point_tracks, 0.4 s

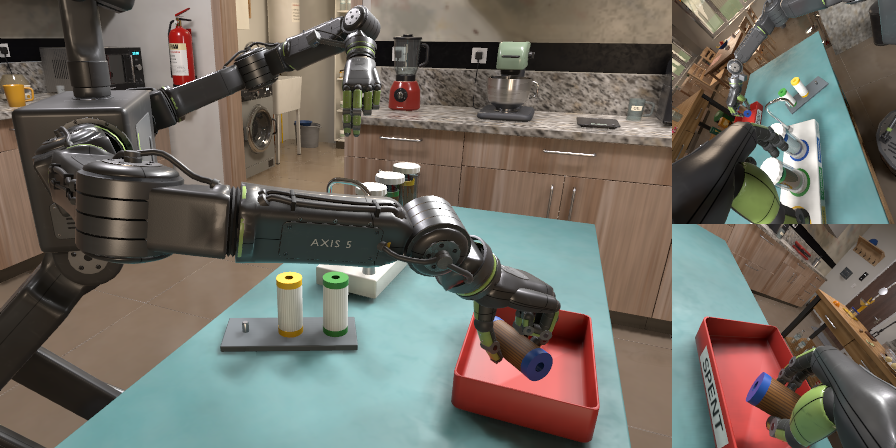R 222 152 632, 17 90 40, 92 -29 25, 30, tips 14 22 124, 24 66 125, 5 67 125, -10 43 56, -22 41 51. L 33 -204 1044, -1 94 34, 4 -34 94, 74, tips 16 -3 124, 24 -91 126, 6 -91 125, -10 -40 66, -22 -39 60. Base. Camera 432, 1 -94 -35
0: (508.7, 260.7, 0.583)
1: (495.4, 350.8, 0.625)
2: (528.4, 336.8, 0.638)
3: (0.014, 0.022, 0.124)
4: (0.024, 0.066, 0.125)
5: (0.005, 0.067, 0.125)
6: (-0.010, 0.043, 0.056)
7: (-0.022, 0.041, 0.051)
10: (352.3, 64.2, 1.002)
11: (351.2, 121.3, 1.088)
12: (350.9, 128.6, 1.000)
13: (0.016, -0.003, 0.124)
14: (0.024, -0.091, 0.126)
15: (0.006, -0.091, 0.125)
16: (-0.010, -0.040, 0.066)
17: (-0.022, -0.039, 0.060)
base: (0.000, 0.000, 0.000)

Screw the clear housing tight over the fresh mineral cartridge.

0: (503.1, 294.0, 0.598)
1: (495.4, 377.5, 0.642)
2: (518.0, 367.6, 0.651)
3: (0.016, 0.037, 0.121)
4: (0.022, 0.060, 0.123)
5: (0.005, 0.059, 0.122)
6: (-0.011, 0.043, 0.056)
7: (-0.021, 0.041, 0.051)
15: (0.006, -0.092, 0.125)
17: (-0.021, -0.039, 0.060)
